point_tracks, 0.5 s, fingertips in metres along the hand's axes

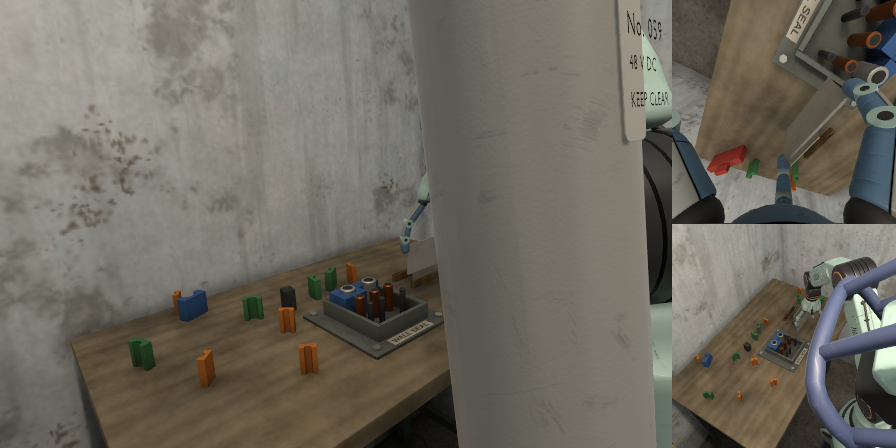R 216 40 835, 6 97 23, -63 -14 76, 142, tips 0 -112 126, 65 38 146, -65 37 146. Base. Camera 397, -6 -97 -24
0: (440.0, 184.6, 0.807)
1: (475.1, 250.3, 0.773)
2: (409.5, 235.9, 0.897)
3 thumb: (0.000, -0.112, 0.126)
4 index: (0.065, 0.038, 0.146)
5 middle: (-0.065, 0.037, 0.146)
base: (0.000, 0.000, 0.000)

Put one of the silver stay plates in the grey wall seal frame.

0: (434.6, 185.3, 0.799)
1: (468.3, 252.5, 0.767)
2: (403.2, 235.9, 0.890)
4 index: (0.051, 0.036, 0.149)
5 middle: (-0.052, 0.034, 0.149)
